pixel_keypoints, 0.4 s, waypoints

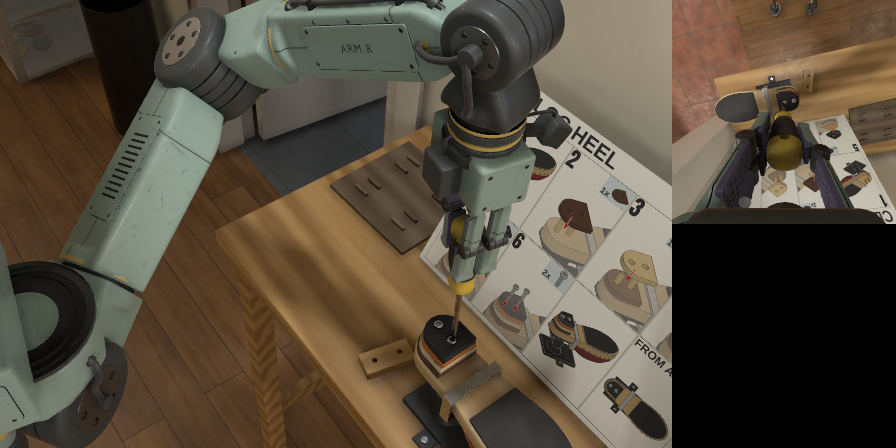R 125 21 744, 1 66 75, -39 -69 61, 31. Base. Camera 1691, 0 -66 -75

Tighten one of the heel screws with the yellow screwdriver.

R644399514623554516630507509
